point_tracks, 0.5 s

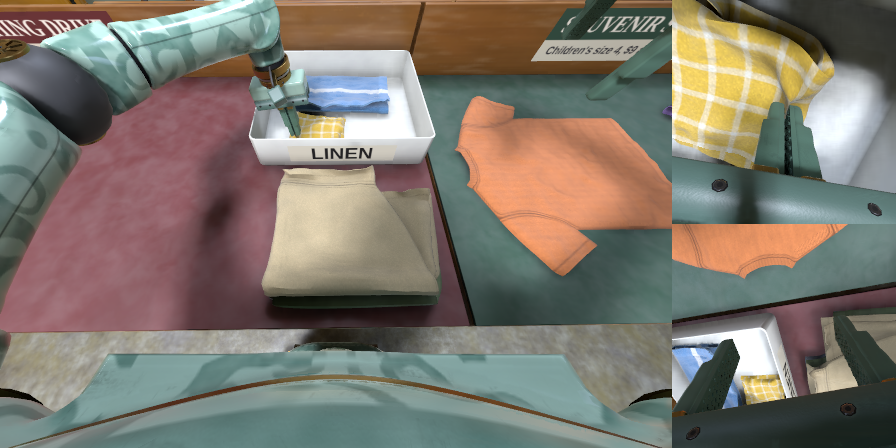R 281 -185 245, 0 29 96, 0 96 -29, 80. L -101 -231 546, 15 46 87, -99 6 13, 3. Base. Head 0 62. Camera 405, 0 -47 -88
0: (819.2, -154.8, 0.130)
1: (577.6, 22.1, 0.259)
2: (608.5, 90.2, 0.230)
10: (275.0, 77.6, 0.442)
11: (289.3, 128.9, 0.548)
12: (298.2, 127.8, 0.545)
base: (0.000, 0.000, 0.000)
head: (0.001, 1.083)

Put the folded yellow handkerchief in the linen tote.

0: (819.0, -154.8, 0.130)
1: (577.4, 22.0, 0.259)
2: (608.5, 90.5, 0.230)
10: (274.3, 79.3, 0.444)
11: (287.9, 130.0, 0.551)
12: (296.5, 129.1, 0.548)
